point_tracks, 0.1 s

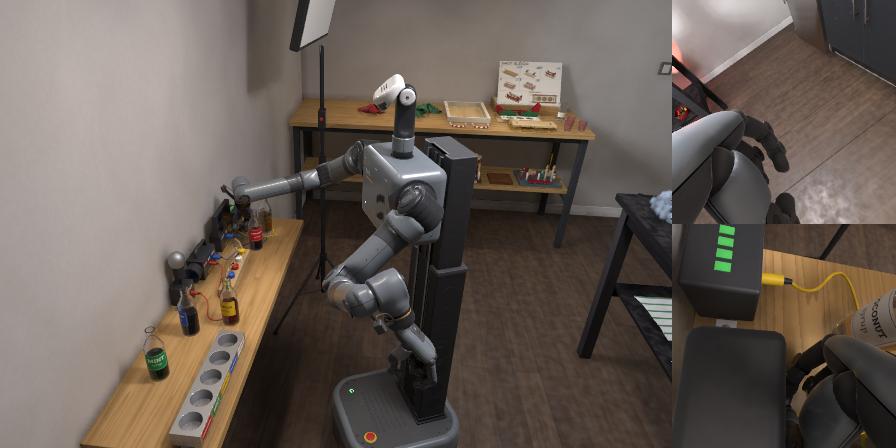R -414 39 2089, -41 91 9, 52 15 84, 0, tips 15 37 107, 24 52 109, 6 45 63, -14 43 57. L 156 346 1094, -25 89 38, -95 -31 10, 10, tips 17 -28 108, 26 -65 109, 6 -44 75, -13 -41 67. Base. Camera 1084, 1 -87 -49
0: (247.5, 206.1, 2.078)
1: (234.6, 231.9, 2.080)
2: (237.9, 232.5, 2.097)
3: (0.015, 0.037, 0.107)
4: (0.024, 0.052, 0.109)
5: (0.006, 0.045, 0.063)
6: (-0.014, 0.043, 0.057)
10: (423.6, 336.5, 1.049)
11: (399.8, 378.3, 1.096)
12: (412.8, 382.9, 1.093)
13: (0.017, -0.028, 0.108)
14: (0.026, -0.065, 0.109)
15: (0.006, -0.044, 0.075)
16: (-0.013, -0.041, 0.067)
base: (0.000, 0.000, 0.000)

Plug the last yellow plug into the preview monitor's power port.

0: (248.1, 206.0, 2.079)
1: (235.2, 231.8, 2.081)
2: (238.4, 232.5, 2.098)
3: (0.019, 0.046, 0.103)
4: (0.023, 0.041, 0.103)
5: (0.006, 0.044, 0.064)
6: (-0.013, 0.043, 0.056)
10: (423.6, 336.7, 1.049)
11: (399.6, 378.5, 1.096)
12: (412.7, 383.1, 1.093)
15: (0.006, -0.044, 0.074)
base: (0.000, 0.000, 0.001)
